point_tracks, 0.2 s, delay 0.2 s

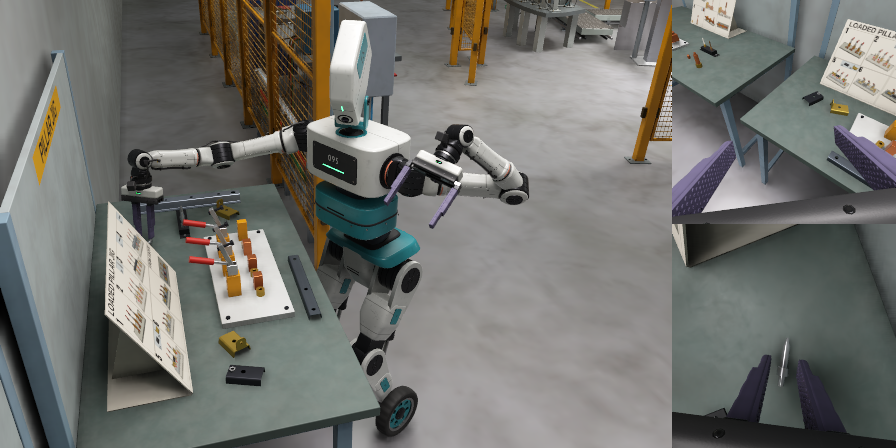R -646 34 2125, -4 94 34, -97 -11 20, 34. L 196 -33 1659, -55 80 -23, -81 -44 39, 128. Base. Camera 1130, 1 -87 -49
0: (141.7, 199.2, 2.084)
1: (151.4, 233.9, 2.120)
2: (136.9, 232.1, 2.131)
10: (432.5, 174.7, 1.686)
11: (385.7, 198.5, 1.688)
12: (433.5, 222.8, 1.630)
base: (0.000, 0.000, 0.000)

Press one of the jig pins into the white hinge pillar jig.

0: (142.6, 203.3, 2.090)
1: (151.6, 238.0, 2.125)
2: (137.2, 235.8, 2.136)
